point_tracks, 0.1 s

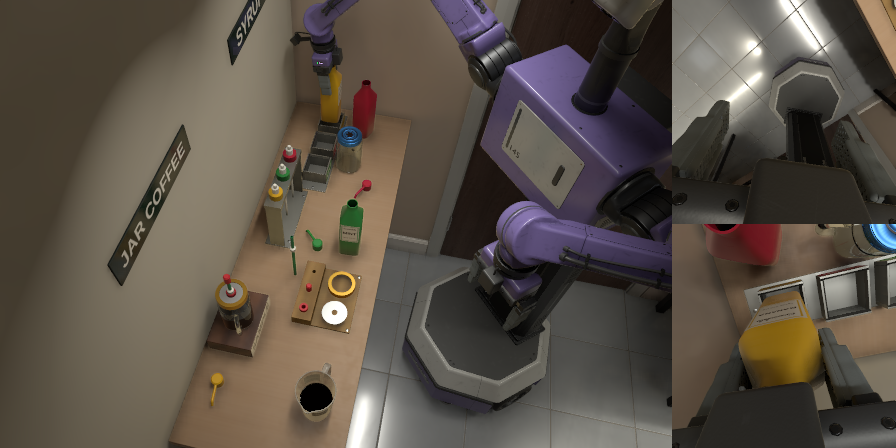R -19 -412 1613, 12 60 80, -26 79 -55, 60. L 278 131 972, -1 57 82, -46 -73 50, 94. Base. Camera 1280, 1 -57 -82
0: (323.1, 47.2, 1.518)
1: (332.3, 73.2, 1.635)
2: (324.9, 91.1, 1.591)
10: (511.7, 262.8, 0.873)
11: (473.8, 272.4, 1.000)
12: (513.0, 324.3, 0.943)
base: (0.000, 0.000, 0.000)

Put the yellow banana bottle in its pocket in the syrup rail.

0: (323.3, 46.9, 1.516)
1: (332.2, 73.8, 1.631)
2: (325.5, 90.0, 1.591)
10: (512.3, 263.2, 0.873)
11: (474.2, 272.7, 1.000)
12: (513.4, 324.7, 0.943)
